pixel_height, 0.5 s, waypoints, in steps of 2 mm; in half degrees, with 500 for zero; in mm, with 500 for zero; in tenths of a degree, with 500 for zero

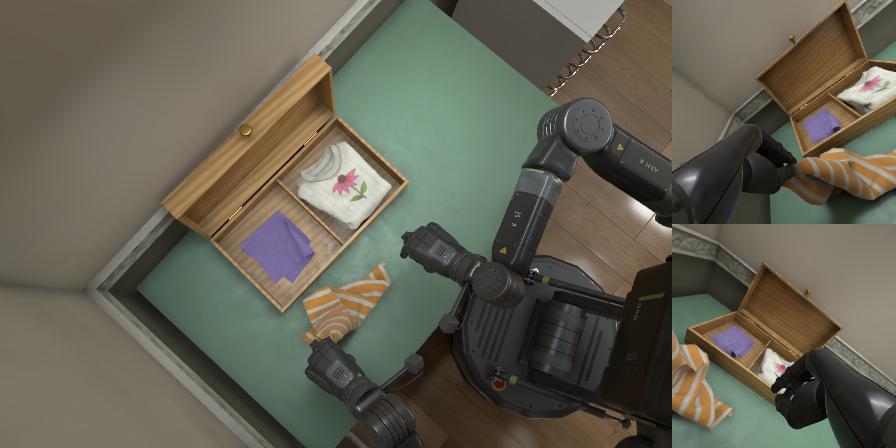R 149 1135 120, -20 97 10, -75 -22 63, 0, tips 14 39 121, 26 51 126, 3 49 125, -10 42 60, -22 40 54. L -13 1135 -67, -17 97 15, 73 22 -64, 0, tips 17 -44 124, 27 -54 127, 6 -46 124, -10 -43 56, -22 -42 51. Base. Camera 2115, 0 99 15, 100 0 0

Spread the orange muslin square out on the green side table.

R421266470501496502501t499496502i499501500m501502501r500499506l500499506 L342360471501500501500t503468481i491523489m498514490r500500500l500500500 B500500500
